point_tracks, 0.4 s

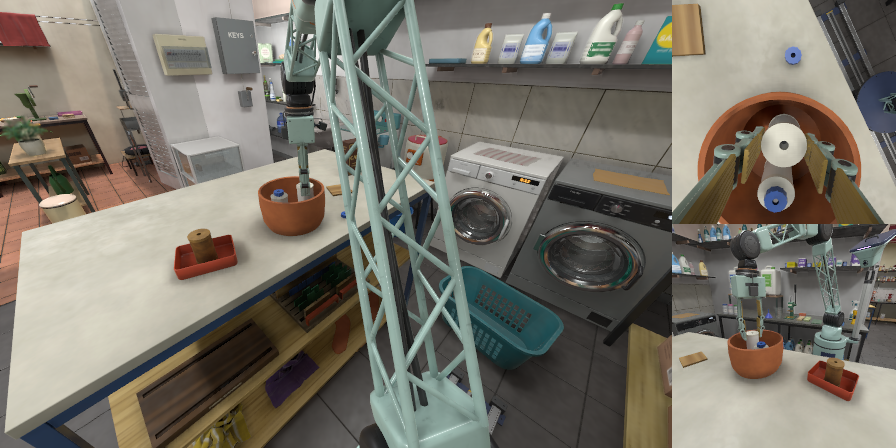R -114 -140 929, 0 85 53, 16 52 -84, 60. Camera 527, 0 -85 -53
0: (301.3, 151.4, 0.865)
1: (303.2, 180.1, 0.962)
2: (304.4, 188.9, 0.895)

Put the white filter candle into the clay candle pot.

0: (302.0, 161.2, 0.882)
1: (303.8, 188.7, 0.977)
2: (304.9, 197.2, 0.916)
